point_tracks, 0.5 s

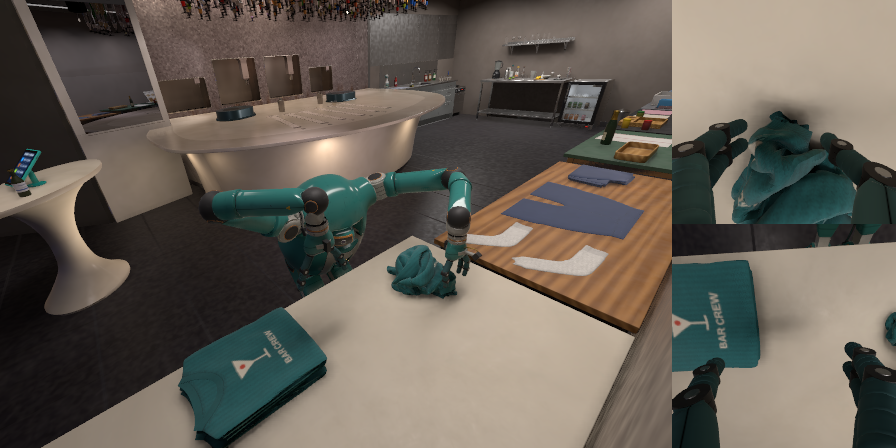R -39 147 879, 6 87 48, 78 -35 52, 126, tips 0 -75 146, 12 74 147, -12 74 147. L 417 187 1071, 11 89 44, -77 36 -52, 80, tips 0 49 146, 12 -48 147, -12 -48 147. Base. Camera 788, -6 -87 -48
0: (317.7, 238.6, 0.821)
1: (300.3, 285.2, 0.840)
2: (340.8, 263.4, 0.917)
3: (0.000, -0.075, 0.146)
4: (0.012, 0.074, 0.147)
5: (-0.012, 0.074, 0.147)
10: (455.3, 246.9, 1.018)
11: (444.9, 282.5, 1.045)
12: (461.0, 269.8, 1.097)
13: (0.000, 0.049, 0.146)
14: (0.012, -0.048, 0.147)
15: (-0.012, -0.048, 0.147)
base: (0.000, 0.000, 0.000)

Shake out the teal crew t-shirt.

0: (317.7, 238.6, 0.821)
1: (300.3, 285.2, 0.840)
2: (340.8, 263.3, 0.917)
10: (452.3, 262.3, 1.048)
11: (442.0, 296.3, 1.076)
12: (457.8, 283.3, 1.128)
